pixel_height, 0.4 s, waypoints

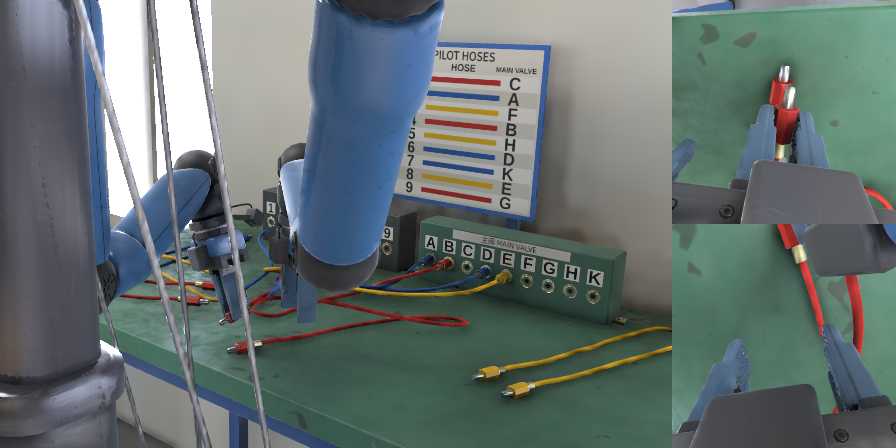R -50 422 1109, -2 100 -1, -41 0 91, 60. L -149 429 1109, 27 95 -15, -56 29 77, 17. Base. Camera 495, 1 25 97, 100 -2 0

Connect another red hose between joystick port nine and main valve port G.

R297306073 L220295074508498500483 B500500500
